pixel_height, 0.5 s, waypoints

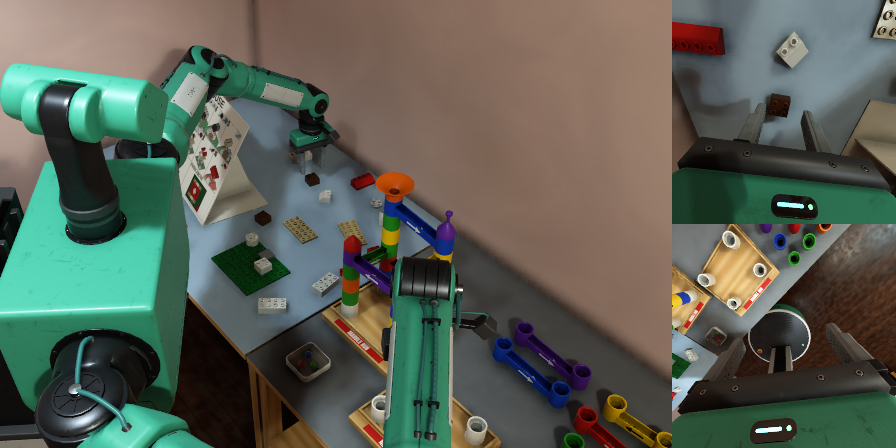R 125 866 645, 0 100 0, 8 0 -100, 110. L -43 1171 1602, 0 100 -1, -87 0 -49, 48. Base. Camera 1234, 1 65 76, 100 -2 0

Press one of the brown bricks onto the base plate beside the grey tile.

R408384368500500500500 L311165056501501500500 B500500500
